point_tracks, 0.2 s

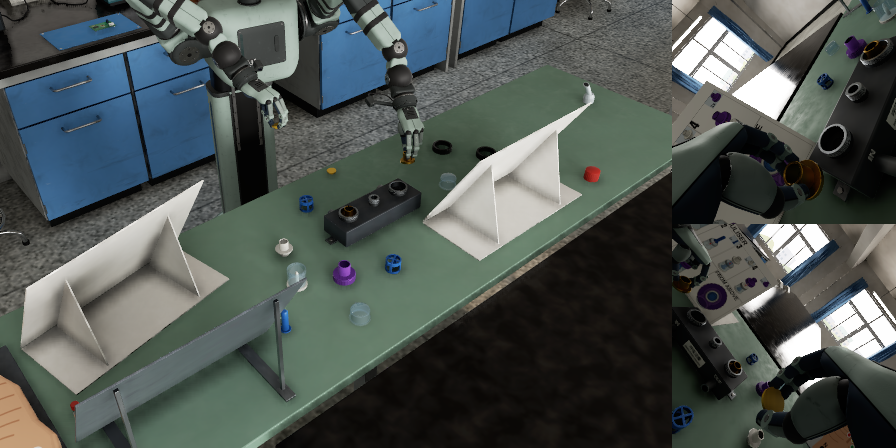R -145 -247 1673, 23 87 44, 72 15 -68, 21, tips 13 22 105, 20 55 105, 5 55 105, -9 36 47. L 190 -187 1793, 5 89 45, -29 -41 86, 17, tips 12 -24 104, 20 -54 106, 5 -53 105, -9 -36 47. Base. Camera 1097, 0 -78 -62
0: (262.0, 75.2, 1.621)
1: (270.2, 121.9, 1.687)
2: (281.4, 122.7, 1.659)
3: (0.013, 0.022, 0.105)
4: (0.020, 0.055, 0.105)
5: (0.005, 0.055, 0.105)
6: (-0.009, 0.036, 0.047)
10: (407.1, 107.4, 1.739)
11: (404.7, 149.5, 1.809)
12: (410.0, 154.0, 1.777)
13: (0.012, -0.024, 0.104)
14: (0.020, -0.054, 0.106)
15: (0.005, -0.053, 0.105)
16: (-0.009, -0.036, 0.047)
base: (0.000, 0.000, 0.000)

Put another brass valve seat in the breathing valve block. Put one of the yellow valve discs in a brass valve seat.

0: (262.1, 75.1, 1.621)
1: (272.3, 122.0, 1.682)
2: (279.4, 122.5, 1.664)
3: (0.013, 0.031, 0.103)
4: (0.019, 0.051, 0.104)
5: (0.005, 0.051, 0.104)
10: (404.5, 116.7, 1.694)
11: (400.9, 157.1, 1.771)
12: (403.7, 161.1, 1.753)
13: (0.014, -0.034, 0.101)
14: (0.019, -0.047, 0.104)
15: (0.005, -0.050, 0.104)
16: (-0.009, -0.036, 0.048)
